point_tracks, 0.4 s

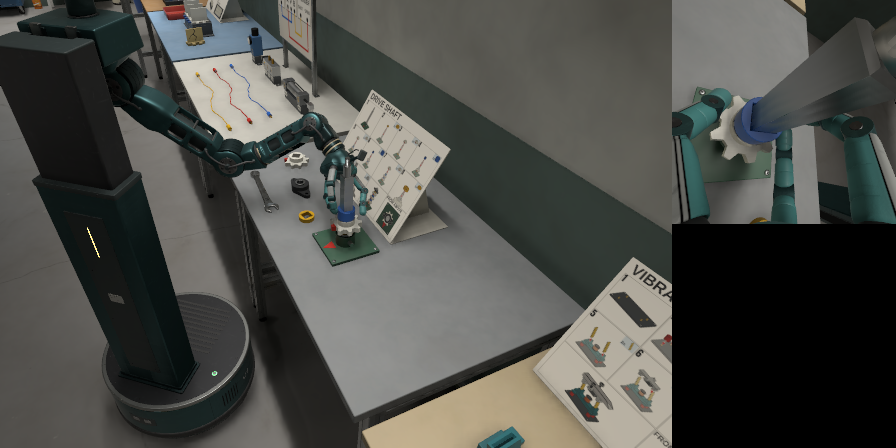R 3 -42 1213, -3 95 -30, -98 -9 -18, 52, tips 0 -68 153, 24 14 153, -7 4 153. Base. Camera 839, 1 -79 -62
0: (337.7, 164.5, 1.249)
1: (349.8, 208.1, 1.219)
2: (322.6, 205.5, 1.206)
3: (0.000, -0.068, 0.153)
4: (0.024, 0.014, 0.153)
5: (-0.007, 0.004, 0.153)
base: (0.000, 0.000, 0.000)

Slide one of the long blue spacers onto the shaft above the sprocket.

0: (336.6, 150.3, 1.265)
1: (348.4, 193.0, 1.235)
2: (322.2, 190.4, 1.222)
5: (-0.005, 0.003, 0.150)
